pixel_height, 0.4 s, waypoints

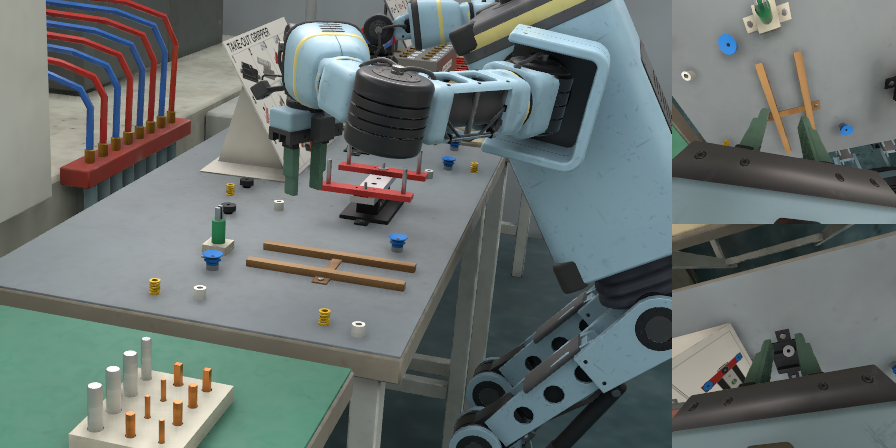R 111 529 2279, -2 99 -10, 97 0 -26, 31. L -22 448 1484, 1 100 0, 70 -1 72, 42. Base. Camera 581, 2 32 95, 100 -6 0

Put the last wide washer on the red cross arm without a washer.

R368123046440501517500 L303183133 B500500500
